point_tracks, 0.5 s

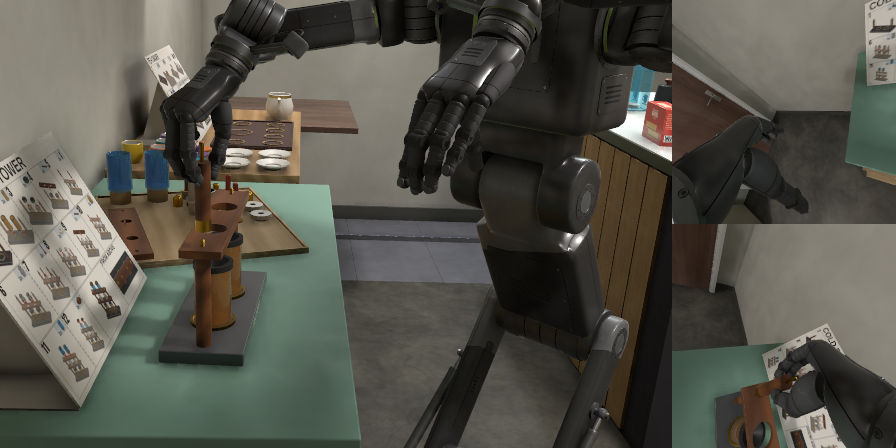R -179 -69 978, -4 95 32, -67 21 -72, 14, tips 16 30 124, 24 59 125, 7 59 125, -10 43 56, -22 42 51. L 113 -57 773, -5 95 32, 69 -20 70, 96, tips 15 12 123, 21 -106 124, 4 -106 125, -13 -107 122, -28 -104 102. Base. Camera 528, 4 -95 -31
0: (198.7, 79.7, 0.940)
1: (210.0, 169.2, 0.990)
2: (189.8, 173.2, 0.966)
3: (0.016, 0.030, 0.124)
4: (0.024, 0.059, 0.125)
5: (0.007, 0.059, 0.125)
6: (-0.010, 0.043, 0.056)
7: (-0.022, 0.042, 0.051)
10: (454.4, 51.1, 0.736)
11: (474.3, 160.4, 0.814)
12: (409.0, 176.8, 0.733)
13: (0.015, 0.012, 0.123)
14: (0.021, -0.106, 0.124)
15: (0.004, -0.106, 0.125)
16: (-0.013, -0.107, 0.122)
17: (-0.028, -0.104, 0.102)
base: (0.000, 0.000, 0.000)

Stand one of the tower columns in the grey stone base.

0: (198.5, 84.0, 0.941)
1: (205.6, 174.1, 0.986)
2: (193.6, 176.5, 0.972)
3: (0.018, 0.050, 0.117)
4: (0.022, 0.048, 0.121)
5: (0.006, 0.049, 0.121)
6: (-0.011, 0.043, 0.056)
7: (-0.021, 0.041, 0.051)
10: (454.1, 50.7, 0.736)
11: (474.1, 160.1, 0.814)
12: (408.8, 176.3, 0.733)
